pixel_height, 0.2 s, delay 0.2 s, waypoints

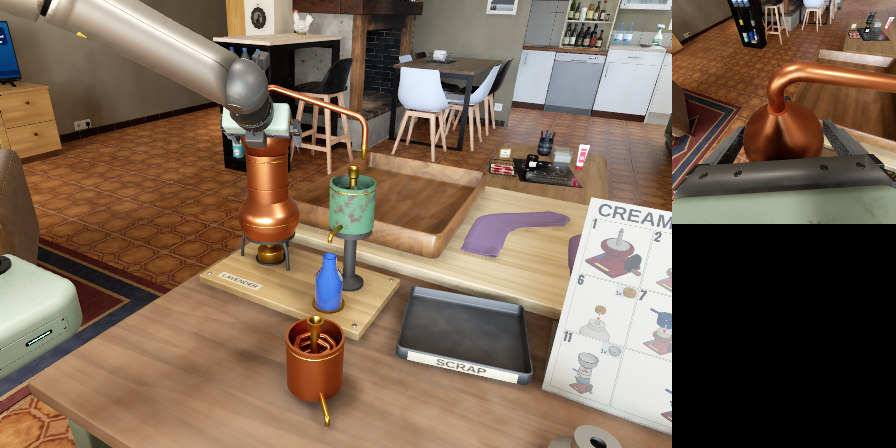R -127 235 865, 3 57 82, 100 0 -4, 110. Base. Camera 499, 1 43 90, 100 -3 0

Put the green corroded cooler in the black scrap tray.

R262130290500500500500 B500500500
